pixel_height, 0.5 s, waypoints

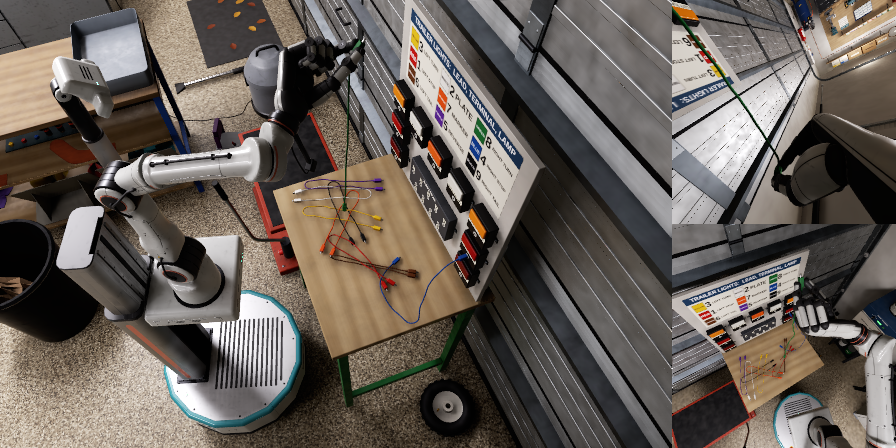R -2 655 827, 85 -42 30, -33 1 94, 0, tips 22 52 176, 23 80 178, 10 64 89, -14 61 79, -31 60 73. Base. Camera 1564, -5 85 53, 100 5 0

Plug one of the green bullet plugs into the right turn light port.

R352049909t504520493i503480492m500500500r499500500l501500500
